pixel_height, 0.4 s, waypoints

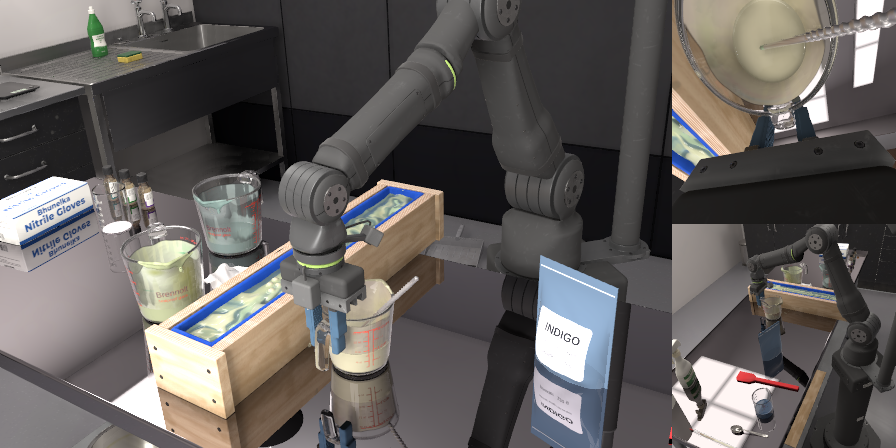R -53 579 848, 0 100 0, 80 0 -60, 26. Camera 656, -3 43 90, 100 7 0

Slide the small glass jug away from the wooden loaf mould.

R375347078500500500474
